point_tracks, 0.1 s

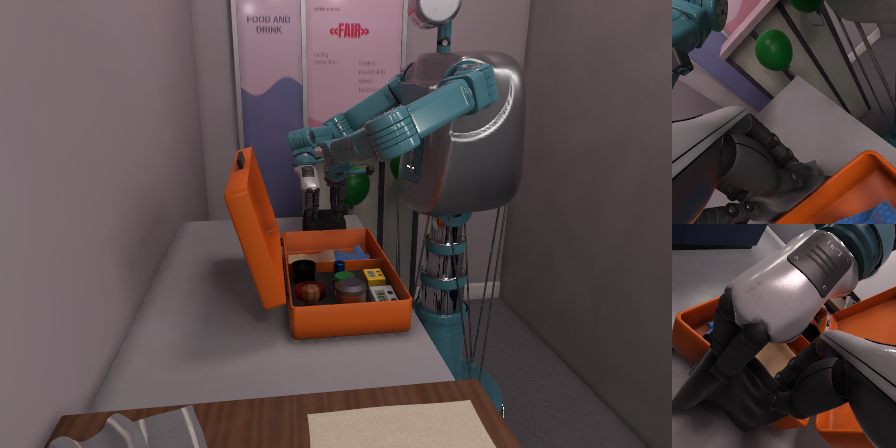R -67 -29 1423, 1 95 31, 14 31 -94, 0, tips 15 36 125, 22 51 126, 4 52 126. L 6 -33 1434, 0 95 32, 14 31 -94, 1, tips 15 -35 125, 21 -51 126, 5 -51 126. Base. Camera 1340, 0 -95 -31
0: (310.5, 171.8, 1.386)
1: (311.1, 212.0, 1.433)
2: (311.8, 214.0, 1.414)
3: (0.015, 0.036, 0.125)
4: (0.022, 0.051, 0.126)
5: (0.004, 0.052, 0.126)
10: (337.1, 170.6, 1.396)
11: (337.8, 212.6, 1.424)
12: (336.7, 210.5, 1.444)
13: (0.015, -0.035, 0.125)
14: (0.021, -0.051, 0.126)
15: (0.005, -0.051, 0.126)
base: (0.000, 0.000, 0.000)

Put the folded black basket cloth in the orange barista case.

0: (311.7, 175.4, 1.369)
1: (312.2, 216.0, 1.416)
2: (312.8, 218.1, 1.397)
3: (0.016, 0.052, 0.121)
4: (0.021, 0.041, 0.123)
5: (0.004, 0.047, 0.124)
10: (338.7, 174.7, 1.379)
11: (339.3, 217.1, 1.408)
12: (338.3, 215.0, 1.427)
13: (0.016, -0.051, 0.120)
14: (0.020, -0.041, 0.122)
15: (0.005, -0.046, 0.123)
